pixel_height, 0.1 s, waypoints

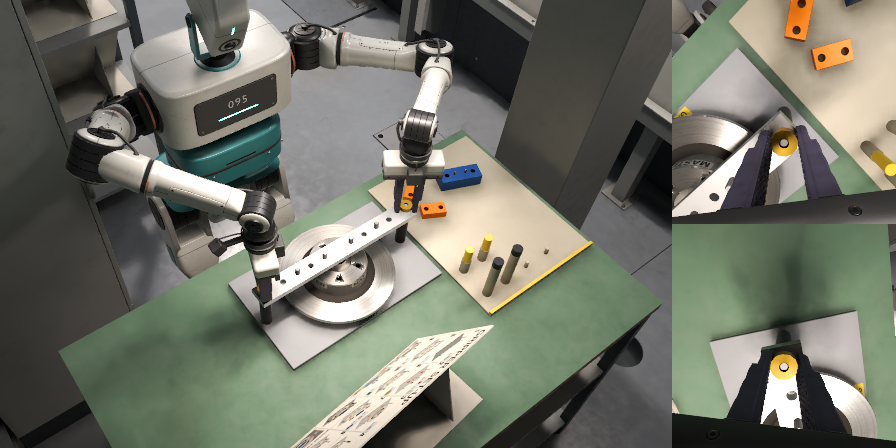R -109 1269 804, 0 100 0, -28 0 96, 28. L 204 1270 1037, 0 100 0, 100 0 4, 29. Base. Camera 1414, 3 79 61, 100 -3 0

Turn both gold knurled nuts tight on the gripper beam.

R263288145500501500514 L405205145500501500513 B500500500
